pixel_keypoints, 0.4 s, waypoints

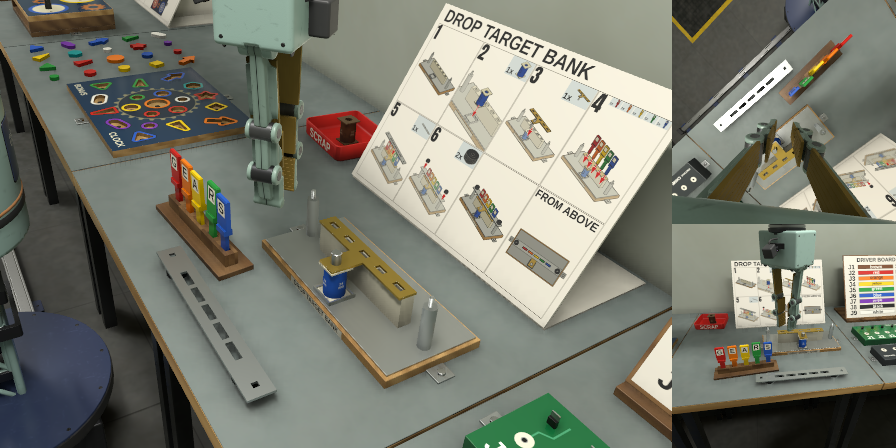R -68 -53 737, -5 84 53, 30 -50 82, 30. Base. Camera 506, 6 -84 -54

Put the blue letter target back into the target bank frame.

R400255523385414531420397515 B500500500
